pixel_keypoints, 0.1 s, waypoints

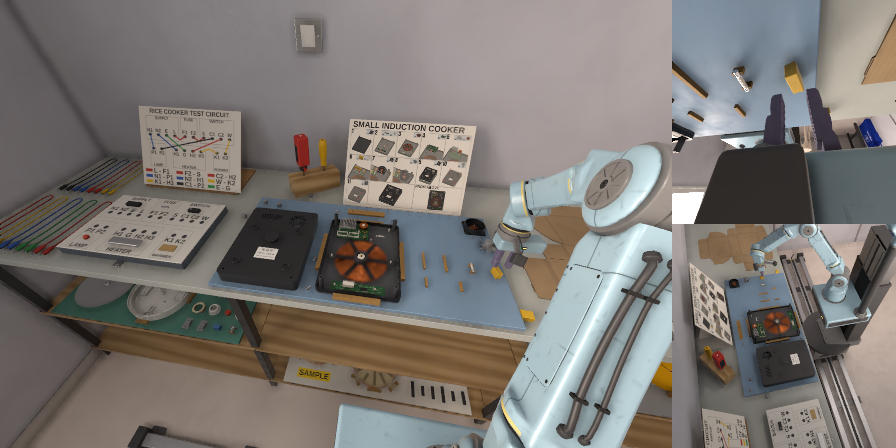R 427 101 686, -3 83 56, 99 10 -9, 23. Base. Camera 597, 0 -74 -67

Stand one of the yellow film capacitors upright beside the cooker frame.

R680506481651557493667557501 B500500500
